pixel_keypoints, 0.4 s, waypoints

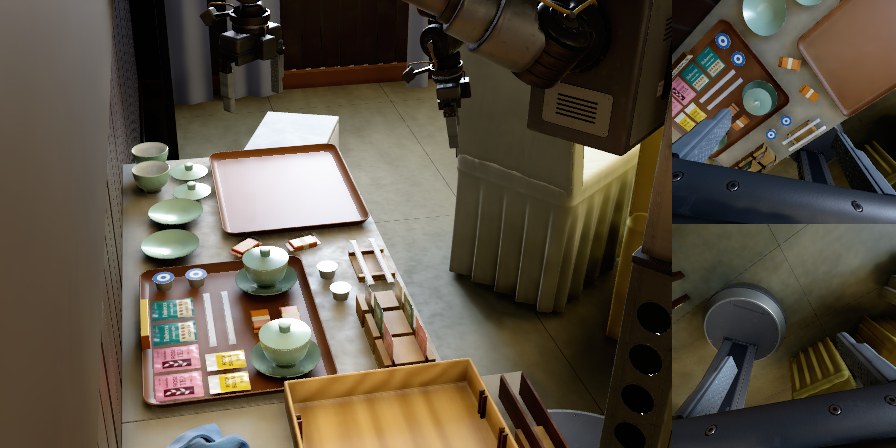R 255 -201 1991, 17 87 46, 13 -48 87, 110. L -147 -230 1648, 0 87 49, 64 -37 67, 110. Base. Camera 949, 0 -87 -49

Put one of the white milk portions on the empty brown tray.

R610282500616378500617343500 L414209500 B603500500
